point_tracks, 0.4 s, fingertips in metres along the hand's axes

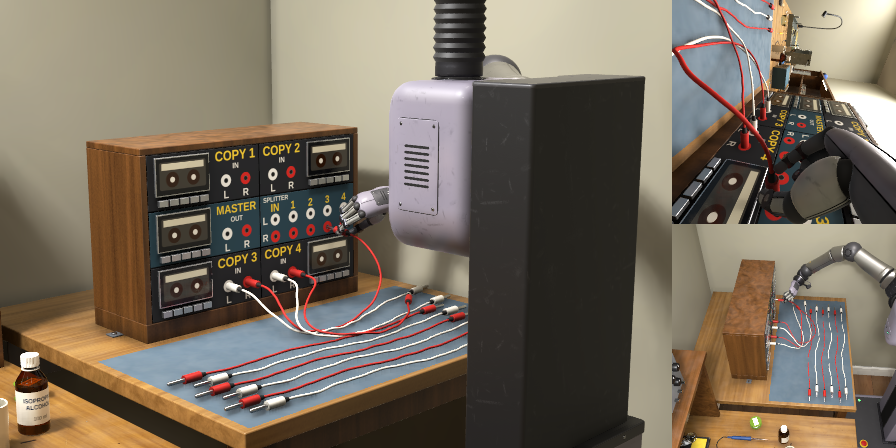R 20 13 1972, -63 57 52, -67 -7 -74, 11, tips 13 22 104, 13 56 105, 5 37 62, -8 34 55. Base. Camera 1334, 0 -98 -19
0: (386.9, 193.2, 1.910)
1: (350.9, 230.5, 1.984)
2: (340.1, 229.5, 1.960)
3 thumb: (0.013, 0.022, 0.104)
4 index: (0.013, 0.056, 0.105)
5 middle: (0.005, 0.037, 0.062)
6 ring: (-0.008, 0.034, 0.055)
base: (0.000, 0.000, 0.000)

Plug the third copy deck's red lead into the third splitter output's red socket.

0: (387.6, 194.9, 1.911)
1: (350.4, 231.1, 1.984)
2: (340.4, 230.3, 1.962)
3 thumb: (0.013, 0.025, 0.104)
4 index: (0.013, 0.053, 0.105)
5 middle: (0.005, 0.036, 0.062)
6 ring: (-0.008, 0.033, 0.056)
